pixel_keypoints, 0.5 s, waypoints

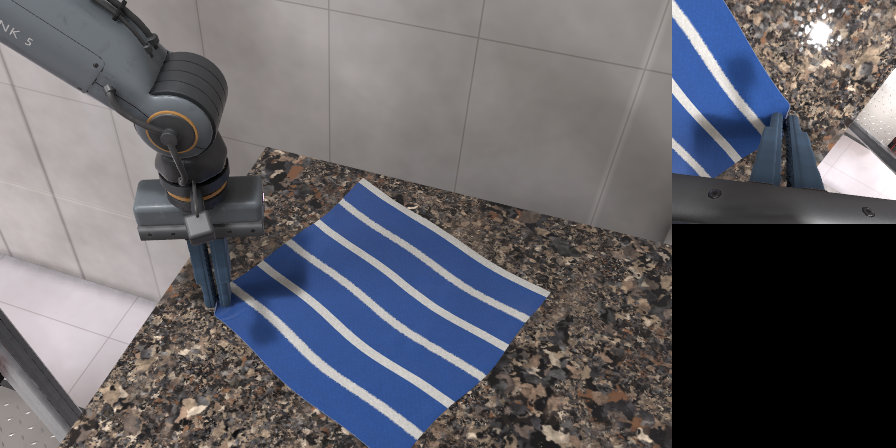R -140 83 872, 1 70 71, -100 4 -3, 6. Camera 1601, 0 -70 -71

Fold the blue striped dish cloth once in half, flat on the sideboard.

R375498502396604502379604502
